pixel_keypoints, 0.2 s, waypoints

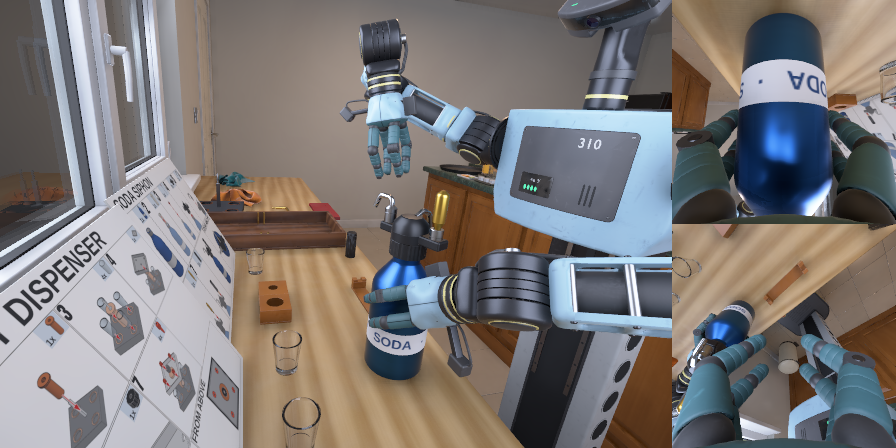R 108 -106 650, 14 96 22, 42 -26 87, 35, tips 19 -26 131, 19 25 131, -19 26 131, -19 -26 131. L 105 131 543, -33 28 90, -93 4 -36, 84, tips 19 49 132, 19 -51 132, -19 -51 132, -19 51 132. Base. Camera 1253, 7 -95 -31

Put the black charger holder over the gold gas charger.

R539352608539444611544435614t500500500i500500500m500500500r500500500 L611614503539628508587617498t500451491i499564479m501571475r500436479 B500500500
